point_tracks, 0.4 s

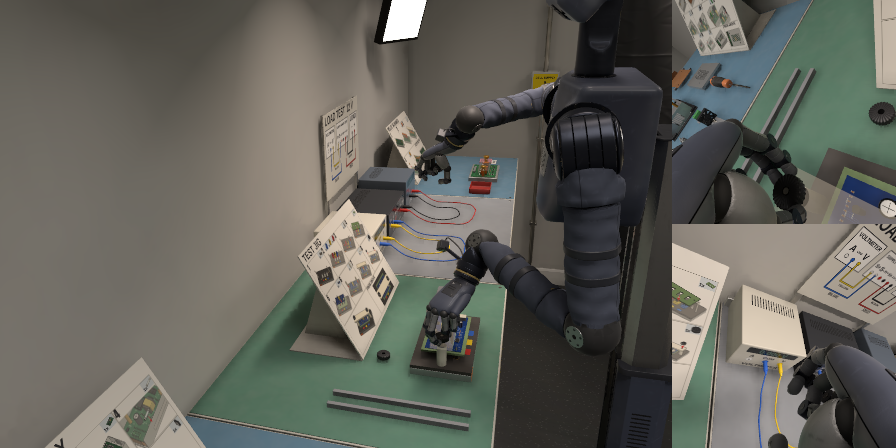R 280 -116 1677, 4 93 36, -69 -23 68, 24, tips 16 20 106, 16 74 107, 6 43 74, -10 40 66, -21 39 59. L 240 252 1314, 5 93 36, 80 -25 54, 25, tips 16 -27 124, 24 -67 126, 6 -67 125, -10 -40 62, -21 -39 56. Base. Camera 822, -5 -93 -36
0: (432.9, 141.9, 1.634)
1: (438.3, 184.1, 1.662)
2: (426.0, 181.3, 1.692)
3: (0.016, 0.020, 0.106)
4: (0.016, 0.074, 0.107)
5: (0.006, 0.043, 0.074)
6: (-0.010, 0.040, 0.066)
7: (-0.021, 0.039, 0.059)
10: (442.2, 286.9, 1.271)
11: (448.1, 330.8, 1.326)
12: (434.0, 337.8, 1.302)
13: (0.016, -0.027, 0.124)
14: (0.024, -0.067, 0.126)
15: (0.006, -0.067, 0.125)
16: (-0.010, -0.040, 0.062)
17: (-0.021, -0.039, 0.056)
base: (0.000, 0.000, 0.000)

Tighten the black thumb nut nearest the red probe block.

0: (432.8, 141.8, 1.633)
1: (438.2, 184.1, 1.661)
2: (426.0, 181.2, 1.691)
7: (-0.021, 0.040, 0.059)
10: (442.2, 287.3, 1.270)
11: (447.8, 335.1, 1.310)
12: (434.2, 333.8, 1.317)
13: (0.016, -0.038, 0.121)
14: (0.023, -0.060, 0.124)
15: (0.006, -0.062, 0.123)
16: (-0.010, -0.041, 0.058)
17: (-0.021, -0.040, 0.053)
